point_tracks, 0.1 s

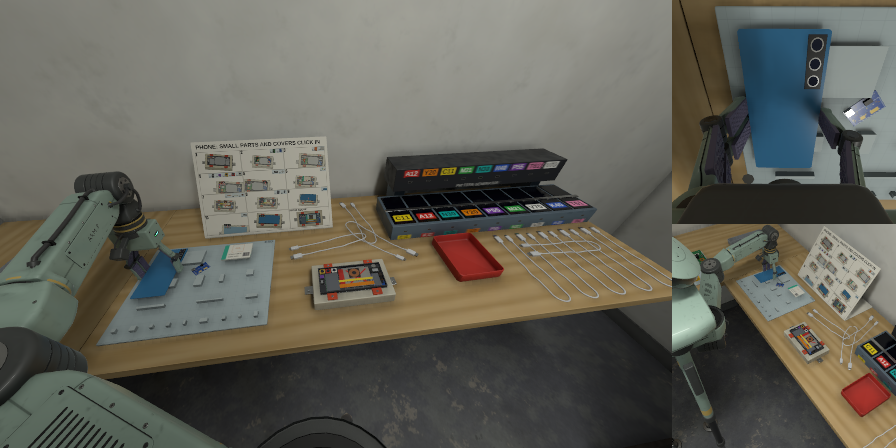R -476 122 642, 0 79 62, 99 -8 10, 79. Base. Camera 518, 0 -79 -62
0: (136.7, 234.3, 0.568)
1: (140.1, 269.7, 0.637)
2: (179.0, 265.9, 0.647)
base: (0.000, 0.000, 0.000)

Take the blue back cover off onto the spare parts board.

0: (137.1, 234.8, 0.569)
1: (138.4, 270.3, 0.637)
2: (181.2, 266.1, 0.649)
